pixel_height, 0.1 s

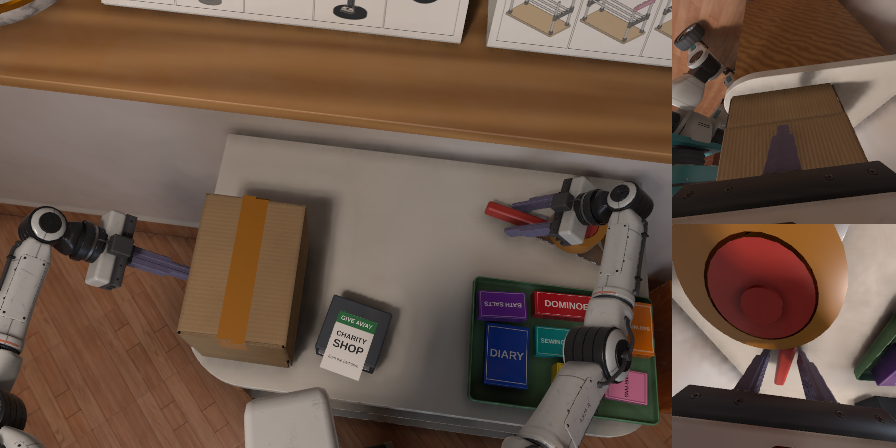R 391 1220 515, -55 81 21, -36 0 -93, 50. L -280 1109 359, 74 67 -7, 10 0 100, 0. Base. Camera 1239, 1 92 38, 100 -1 0

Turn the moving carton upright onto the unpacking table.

R519216041 L182271130 B500500500
